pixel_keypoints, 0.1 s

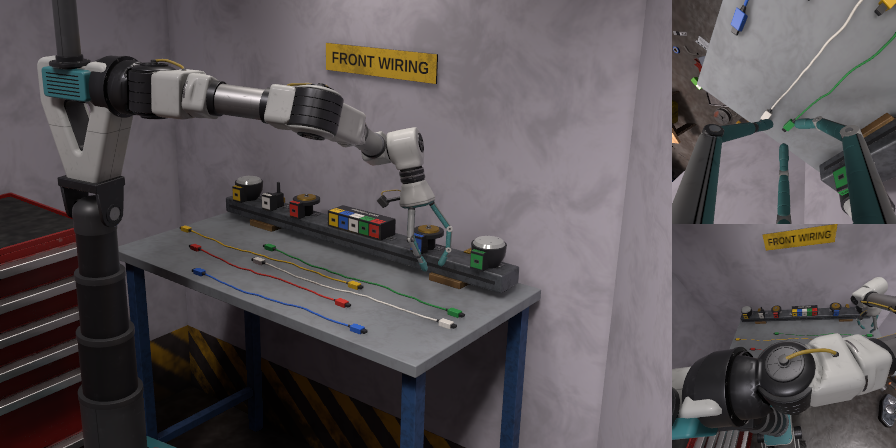R 226 95 2055, 20 97 13, 55 -22 81, 39, tips 0 -26 200, 22 13 200, -22 13 200. Base. Camera 885, 0 -95 -32

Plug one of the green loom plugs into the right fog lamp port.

R584486501587564499599554502t500500500i501500500m500500500 B500500500
